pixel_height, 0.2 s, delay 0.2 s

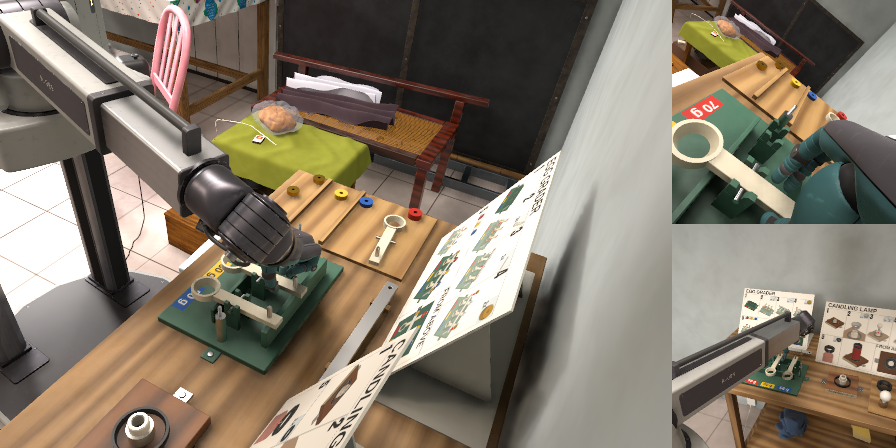R -36 594 612, -4 100 5, 44 -3 90, 27, tips 15 26 122, 23 68 123, 7 68 123, -8 31 75, -17 31 65. Base. Camera 658, 6 61 79, 100 -9 0

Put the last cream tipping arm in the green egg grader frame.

R281272074499500499507t500495500i501505500m500505500r500501502l500501506 B500500500
